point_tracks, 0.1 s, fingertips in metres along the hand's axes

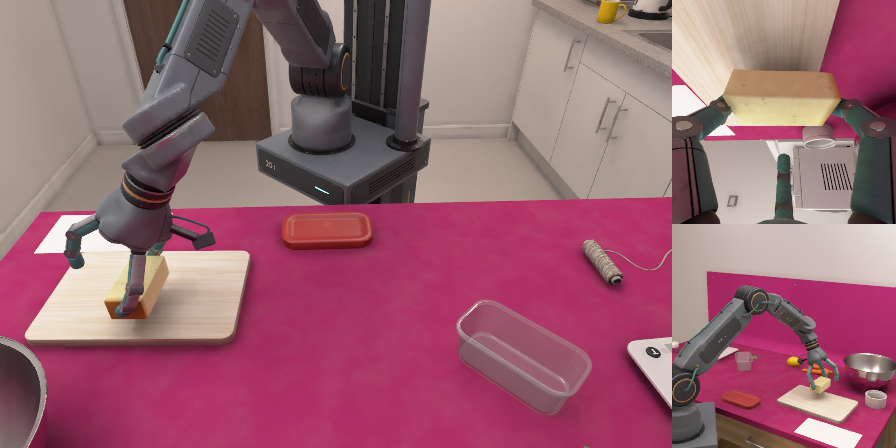R -309 70 665, -48 71 51, -44 31 -84, 102, tips 0 -66 146, 52 31 147, -45 26 147. Camera 541, 0 -81 -58
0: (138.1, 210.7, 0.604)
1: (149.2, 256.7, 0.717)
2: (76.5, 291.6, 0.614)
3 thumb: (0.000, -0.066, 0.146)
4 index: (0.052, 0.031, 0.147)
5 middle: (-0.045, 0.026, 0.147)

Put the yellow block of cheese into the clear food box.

0: (139.4, 210.0, 0.604)
1: (146.6, 258.0, 0.710)
2: (83.0, 288.6, 0.620)
3 thumb: (0.000, -0.062, 0.146)
4 index: (0.048, 0.026, 0.147)
